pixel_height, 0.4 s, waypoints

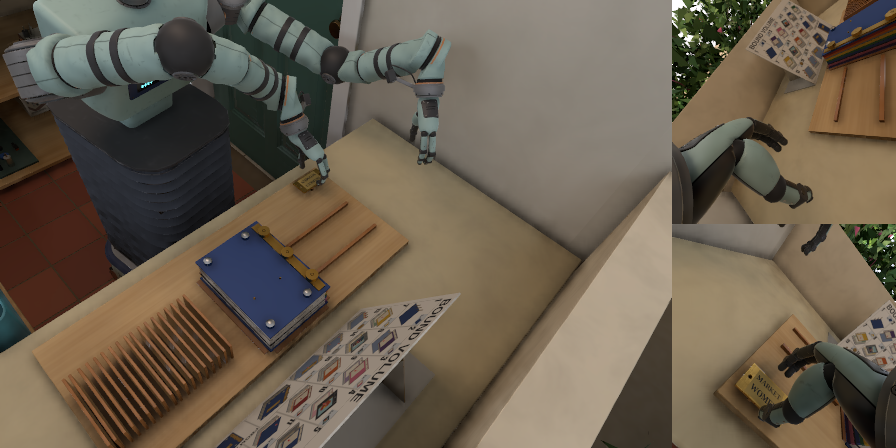R 25 800 785, 0 100 0, 72 1 -69, 50, tips 13 8 105, 20 70 105, 5 71 105. L 256 691 775, 0 100 0, -19 0 98, 60, tips 13 -3 104, 18 -76 105, 4 -76 105. Base. Camera 858, 8 78 62, 99 -10 0

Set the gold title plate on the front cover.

R310179033499500499501t500500500i500499500m500500500 L416148167500500500499t500499500i500500500m500500500 B500500500
